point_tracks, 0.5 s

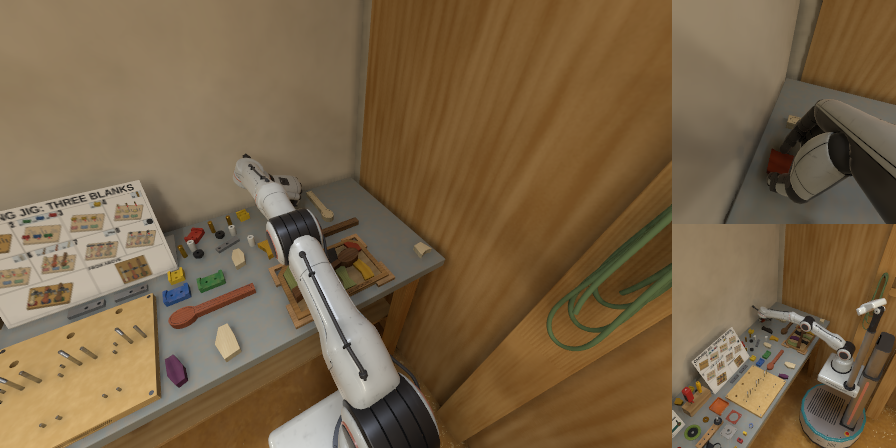R -214 -106 1122, -16 44 88, 91 -27 30, 21, tips 22 37 177, 22 96 178, 9 61 95, -14 58 85, -30 57 76. Base. Camera 672, 0 -75 -66
0: (285.4, 182.5, 1.016)
1: (281.0, 199.7, 1.116)
2: (290.2, 197.4, 1.129)
3: (0.022, 0.037, 0.177)
4: (0.022, 0.096, 0.178)
5: (0.009, 0.061, 0.095)
6: (-0.014, 0.058, 0.085)
7: (-0.030, 0.057, 0.076)
base: (0.000, 0.000, 0.000)

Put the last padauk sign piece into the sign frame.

0: (283.8, 171.9, 0.985)
1: (281.2, 190.2, 1.087)
2: (287.4, 188.6, 1.095)
3: (0.022, 0.043, 0.176)
4: (0.022, 0.090, 0.177)
5: (0.009, 0.063, 0.090)
6: (-0.014, 0.059, 0.080)
7: (-0.030, 0.058, 0.073)
